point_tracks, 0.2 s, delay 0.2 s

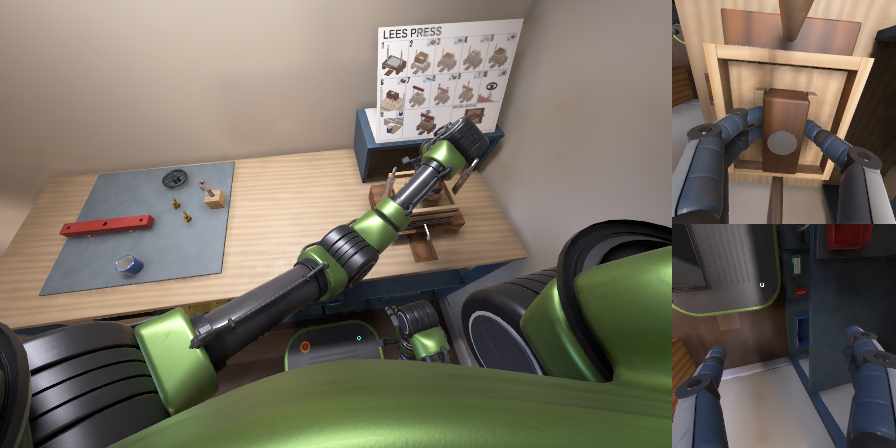R 196 355 744, -4 27 96, -15 -95 26, 126, tips 0 -75 146, 12 74 147, -12 74 147. L 261 -120 708, 2 51 86, -13 -85 51, 37, tips 0 27 144, 12 -27 146, -12 -27 146. Base. Head -9 60. Camera 1526, 0 -50 -87
0: (407.7, 340.0, 0.629)
1: (399.9, 356.5, 0.725)
2: (390.3, 308.2, 0.763)
3: (0.000, -0.075, 0.146)
4: (0.012, 0.074, 0.147)
5: (-0.012, 0.074, 0.147)
10: (432.3, 154.7, 0.605)
11: (416.2, 177.4, 0.722)
12: (422.0, 191.6, 0.693)
13: (0.000, 0.027, 0.144)
14: (0.012, -0.027, 0.146)
15: (-0.012, -0.027, 0.146)
base: (0.000, 0.000, 0.000)
head: (-0.149, 1.049)

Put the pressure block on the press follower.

10: (432.2, 154.8, 0.605)
11: (415.7, 176.4, 0.725)
12: (422.4, 192.7, 0.691)
13: (0.000, 0.032, 0.145)
14: (0.012, -0.032, 0.146)
15: (-0.012, -0.032, 0.147)
